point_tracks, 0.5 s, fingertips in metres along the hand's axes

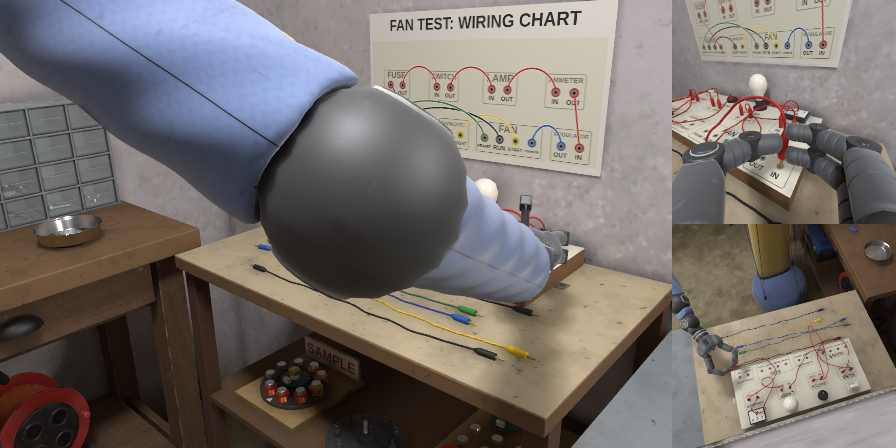R 334 28 1044, 30 -9 95, 95 10 -29, 2, tips 0 -13 159, 15 10 160, -15 12 161. Base. Camera 496, -4 -95 -32
0: (522.8, 247.6, 0.930)
1: (516.3, 238.2, 1.047)
2: (529.0, 239.5, 1.041)
3 thumb: (0.000, -0.013, 0.159)
4 index: (0.015, 0.010, 0.160)
5 middle: (-0.015, 0.012, 0.161)
base: (0.000, 0.000, 0.000)

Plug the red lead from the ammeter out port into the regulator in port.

0: (495.0, 262.3, 0.979)
1: (513.8, 244.0, 1.078)
2: (524.6, 245.9, 1.067)
3 thumb: (0.000, 0.005, 0.147)
4 index: (0.015, -0.004, 0.152)
5 middle: (-0.015, -0.003, 0.153)
base: (0.000, 0.000, -0.001)
